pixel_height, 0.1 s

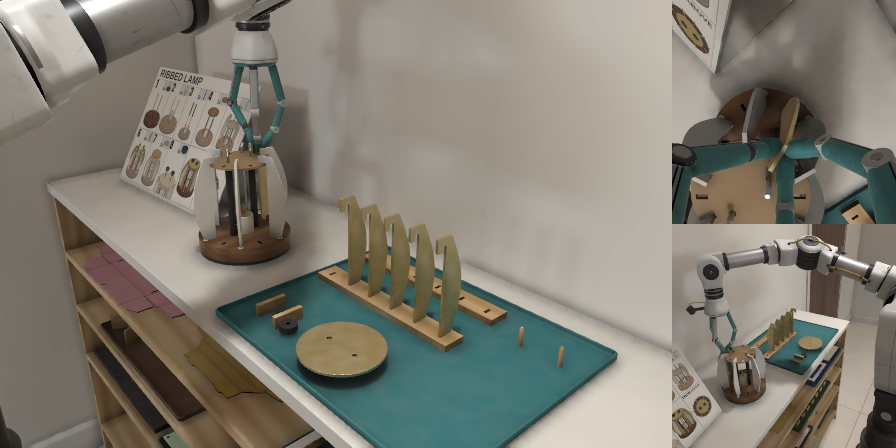R -146 291 1076, -1 100 0, 89 1 -46, 0, tips 0 -8 199, 4 4 199, -4 4 199. Base. Camera 478, 0 39 92, 100 1 0

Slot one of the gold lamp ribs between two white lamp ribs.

R258144185500500500505t500512495i485490493m513491494 B500500500
